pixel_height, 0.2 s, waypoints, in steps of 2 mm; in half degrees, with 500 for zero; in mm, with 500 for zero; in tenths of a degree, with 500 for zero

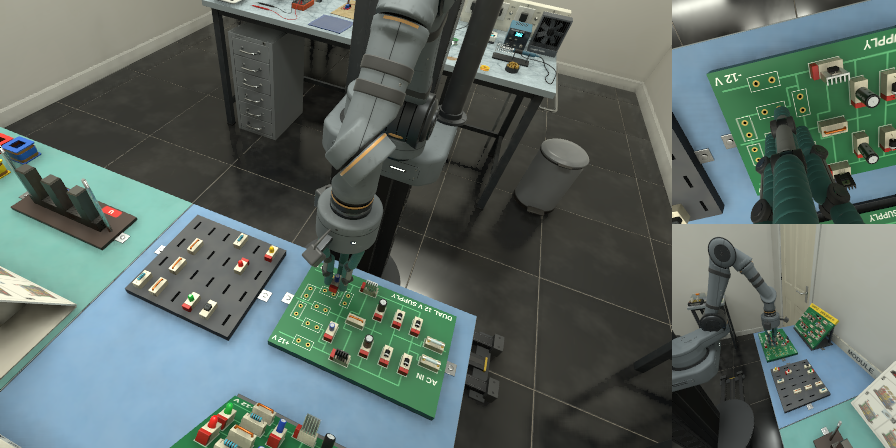R 57 588 401, 0 100 0, 99 0 12, 19. Base. Camera 1466, 7 73 68, 100 -9 0

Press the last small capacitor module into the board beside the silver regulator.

R347285429500499499481 B500500500
